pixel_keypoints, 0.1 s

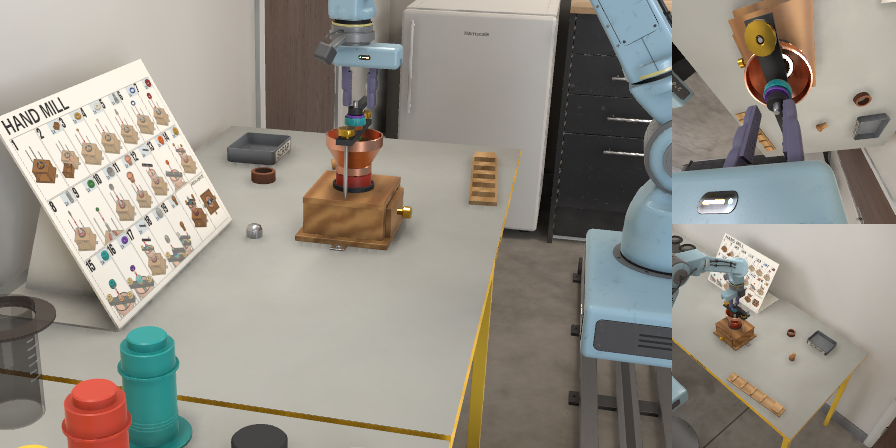R 24 -199 1497, -1 94 35, -97 -10 23, 27. Base. Camera 1312, 2 -94 -35

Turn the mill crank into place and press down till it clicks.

R511193500526309500495306500 B500500500
